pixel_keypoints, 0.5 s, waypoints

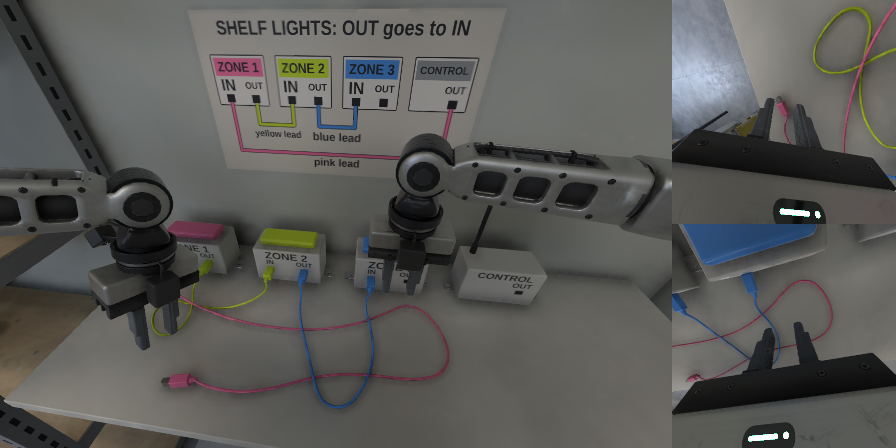R 102 99 446, -2 81 59, 99 9 -10, 28. L -264 159 404, -15 91 38, 54 -25 80, 28. Base. Head -3 36. Camera 452, 0 -81 -59

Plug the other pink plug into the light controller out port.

R699516326644612356680619353 L330577585350673535332704517
